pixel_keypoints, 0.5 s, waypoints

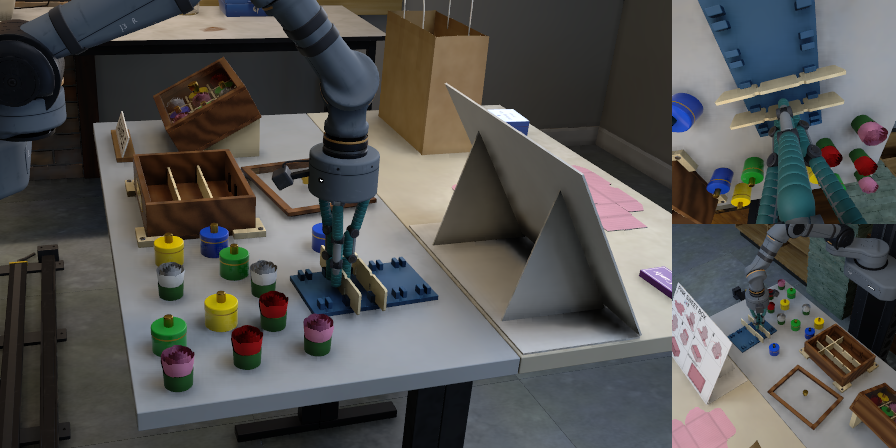R 2 77 1261, -5 91 42, 77 30 -56, 9. Base. Camera 1435, 5 -90 -42

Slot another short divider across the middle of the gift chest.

R506412481496521480507528484 B500500500
